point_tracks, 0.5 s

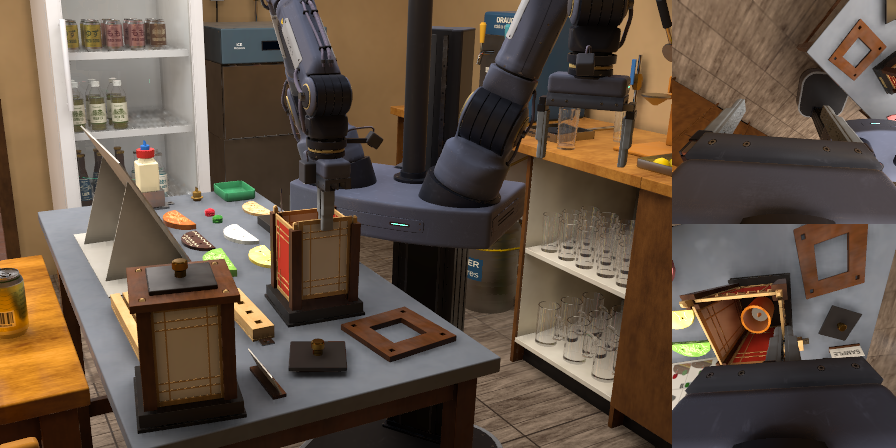R -18 -3 1315, -1 95 31, 37 29 -88, 2. L 377 -107 1146, -1 95 31, -88 -15 46, 110. Base. Camera 584, 1 -95 -31
0: (325.3, 155.0, 1.277)
1: (322.3, 219.7, 1.324)
2: (326.9, 223.4, 1.305)
10: (588.9, 74.2, 1.109)
11: (537.8, 148.6, 1.175)
12: (624.6, 158.1, 1.116)
base: (0.000, 0.000, 0.000)

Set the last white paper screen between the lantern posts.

0: (325.2, 163.7, 1.282)
1: (320.1, 226.0, 1.339)
2: (329.1, 233.6, 1.300)
10: (588.8, 74.1, 1.109)
11: (537.7, 148.5, 1.175)
12: (624.5, 157.9, 1.116)
